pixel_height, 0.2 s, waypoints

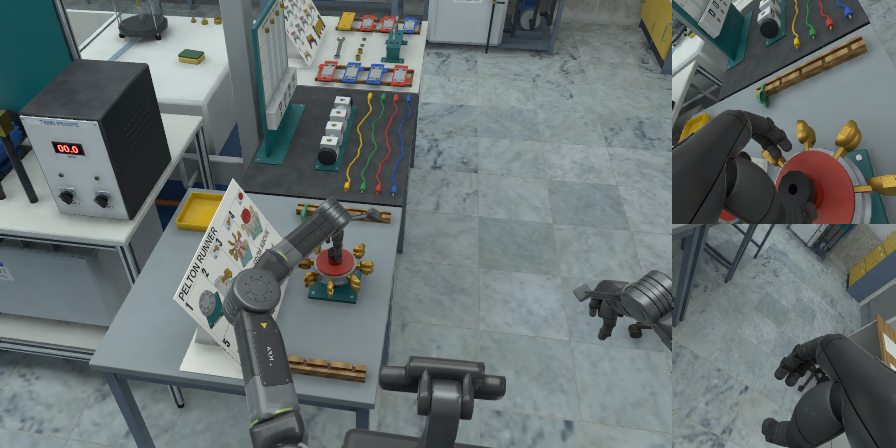R 508 955 768, 0 100 0, 17 0 99, 43, tips 15 18 125, 23 75 126, 7 76 126, -10 40 66, -21 39 59. L -30 1088 1135, 0 100 0, 18 0 -98, 59, tips 22 -7 124, 24 -81 125, 7 -80 126, -9 -40 66, -22 -39 59. Base. Camera 1210, -1 66 75, 100 2 0

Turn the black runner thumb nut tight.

R598321256500500500501t500500500i500500500m500500500r500500500l500500500 L328251123500500500493t492492500i500500500m500499500r500500500l500500500 B500500500
